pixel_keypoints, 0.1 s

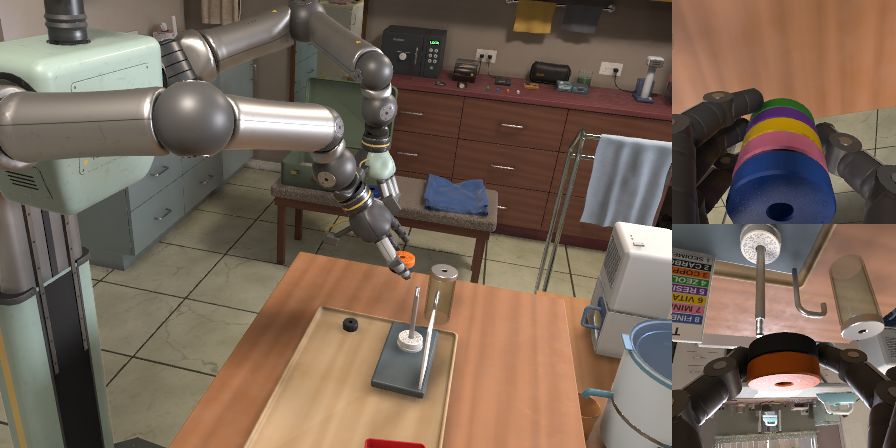R 123 74 1136, 54 74 40, -6 -45 89, 40, tips 0 -30 145, 23 81 144, 0 27 146, -23 82 143. L 76 -31 1347, -5 89 44, -87 -26 42, 41, tips 0 28 145, 23 -23 146, 0 -30 147, -23 -21 145. Base. Camera 760, 6 -90 -44

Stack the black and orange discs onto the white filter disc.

R545484488579566491576548480t500518495i500497501m500474491r500497502 L537403500524474498542481502t500491498i500502499m500512497r500500500 B500500500
